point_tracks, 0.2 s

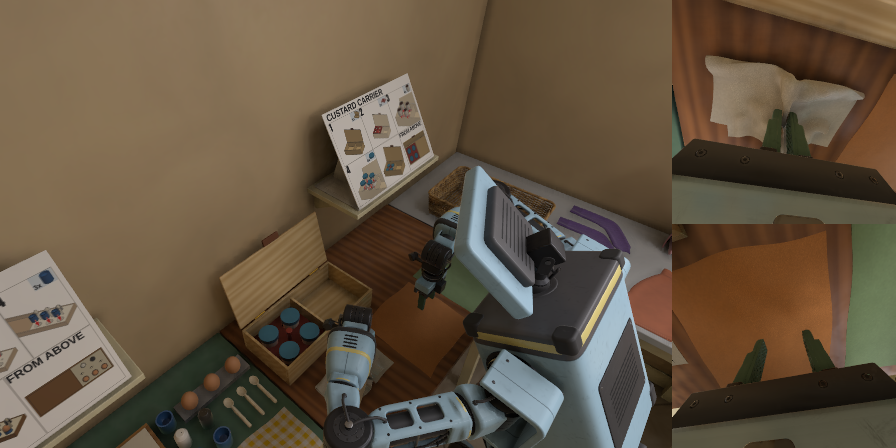R 292 247 1369, 0 76 65, 66 -48 57, 51. L 53 400 1211, -1 76 65, 66 -49 57, 9. Base. Camera 1141, 0 -76 -65
0: (430.9, 274.1, 1.291)
1: (419.3, 305.8, 1.349)
2: (431.1, 293.0, 1.389)
10: (355.0, 338.5, 1.132)
11: (356.6, 359.4, 1.219)
12: (350.2, 366.1, 1.203)
base: (0.000, 0.000, 0.000)

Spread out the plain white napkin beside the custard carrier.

10: (354.8, 333.2, 1.120)
11: (355.5, 355.7, 1.205)
12: (351.0, 360.4, 1.193)
